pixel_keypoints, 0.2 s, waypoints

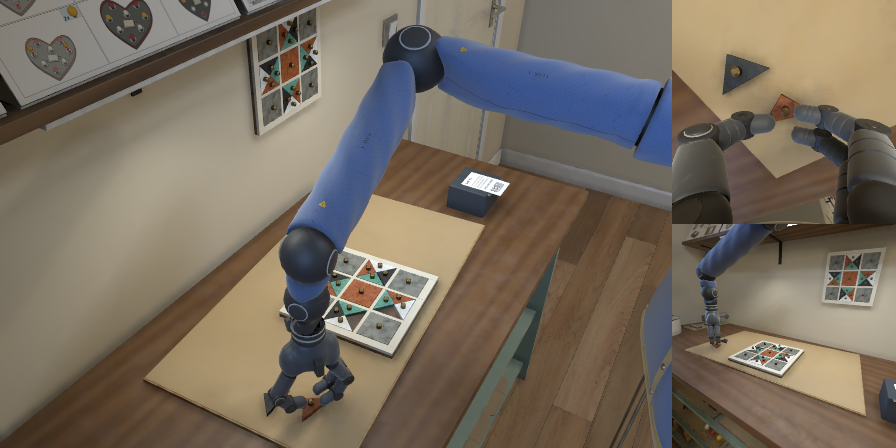R -46 337 1187, 0 81 59, 90 -26 35, 20, tips 0 -22 159, 15 21 160, -15 20 160. Base. Camera 1004, -1 -81 -58

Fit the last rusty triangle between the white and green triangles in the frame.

R475704507469772508483764505t500507499i500495499m500496500 B500500500
